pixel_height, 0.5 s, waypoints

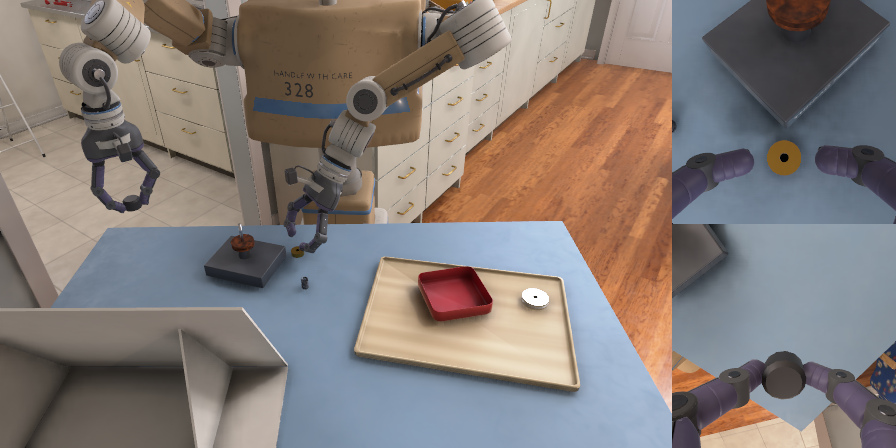R -381 458 768, 0 100 0, -84 0 -55, 22, tips 0 -20 145, 0 19 146. L -106 583 794, -49 83 -26, -46 0 89, 38, tips 0 28 130, 0 -27 131. Base. Camera 609, -3 56 83, 100 5 0

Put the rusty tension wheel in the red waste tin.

R131200151500500500485t500514494i500477491 L293231054500500500501i500499500 B500500500
